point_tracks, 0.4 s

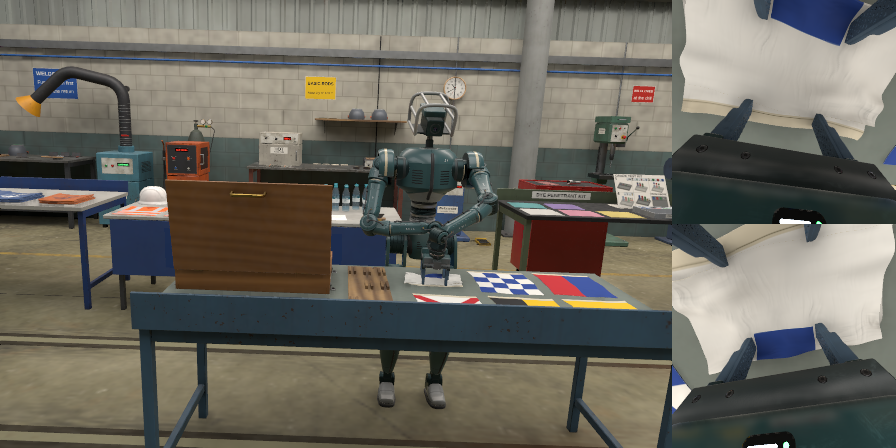R 433 225 2238, -4 100 7, -99 -5 10, 83. L 419 247 2133, -2 94 33, 99 5 -9, 84. Base. Camera 663, 3 -98 -20
0: (433.5, 246.8, 2.229)
1: (443.7, 274.2, 2.233)
2: (420.2, 272.8, 2.243)
10: (435.8, 255.0, 2.093)
11: (445.8, 281.8, 2.128)
12: (421.1, 280.3, 2.137)
base: (0.000, 0.000, 0.000)

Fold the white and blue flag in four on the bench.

0: (433.4, 247.5, 2.229)
1: (443.6, 274.9, 2.233)
2: (420.1, 273.5, 2.243)
10: (435.7, 256.2, 2.094)
11: (445.7, 282.9, 2.129)
12: (421.0, 281.4, 2.138)
